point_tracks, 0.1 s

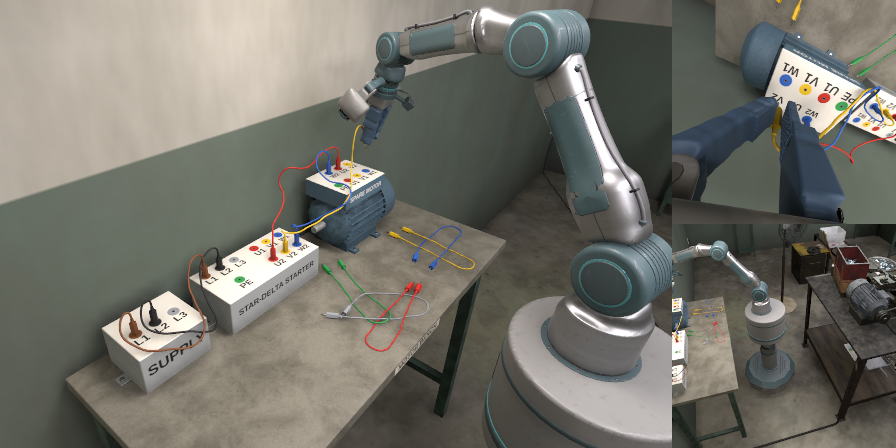R 86 -231 1228, -23 72 65, -52 47 -71, 11. Base. Camera 731, 4 -86 -52
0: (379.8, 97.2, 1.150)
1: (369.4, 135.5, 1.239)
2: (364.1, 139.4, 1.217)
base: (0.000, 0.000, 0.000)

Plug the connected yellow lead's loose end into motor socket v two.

0: (371.2, 103.6, 1.187)
1: (355.6, 139.2, 1.272)
2: (351.4, 140.9, 1.258)
